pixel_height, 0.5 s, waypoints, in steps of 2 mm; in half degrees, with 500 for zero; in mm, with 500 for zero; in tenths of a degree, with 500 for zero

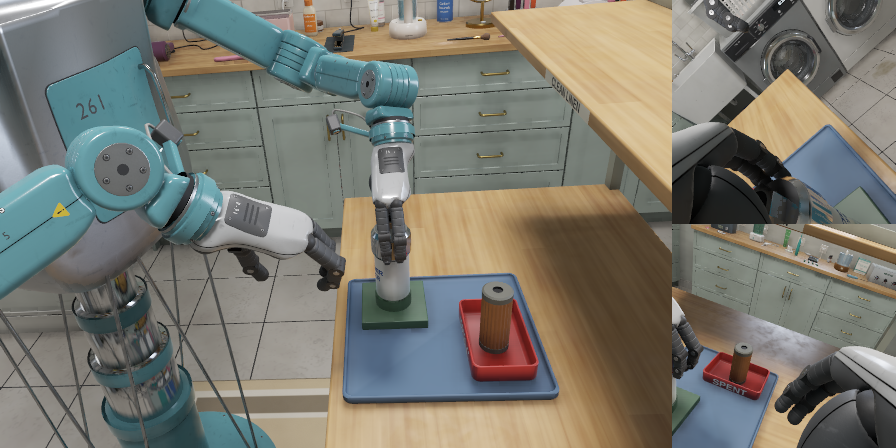R -78 344 481, 7 91 40, 99 0 -16, 55, tips 15 12 124, 21 82 125, 4 82 125. L 39 439 679, 0 100 1, 0 -1 100, 68, tips 15 -5 125, 21 -88 126, 3 -87 126. Base. Camera 1378, -5 51 86, 100 9 0

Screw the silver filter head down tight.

R291272517500500500501t500500500i500500500m500500500 L389238470499374500499t500499500i500501500m501499500 B500500500
